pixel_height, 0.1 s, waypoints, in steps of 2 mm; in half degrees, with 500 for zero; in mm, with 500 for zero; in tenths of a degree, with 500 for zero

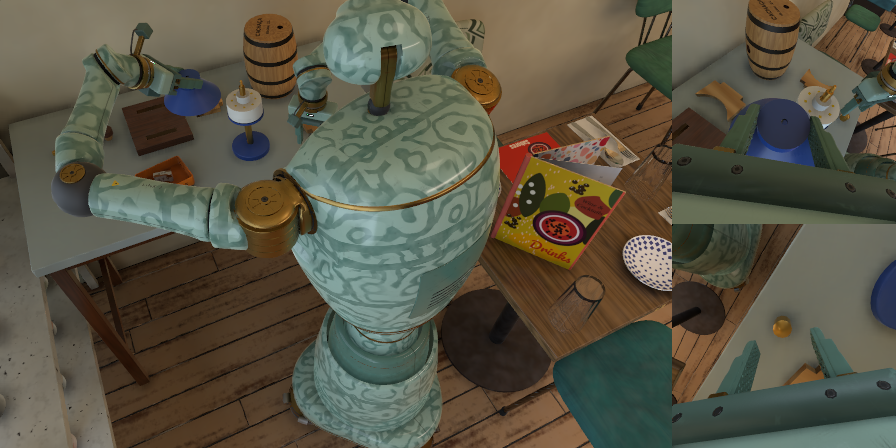R -41 965 970, -1 100 -1, -97 0 26, 60. L -326 785 987, 52 59 62, 77 -1 -64, 55. Base. Camera 1850, 1 81 59, 100 -2 0

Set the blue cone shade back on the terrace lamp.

R313141441501499499500 L186077532500500500490 B500500500
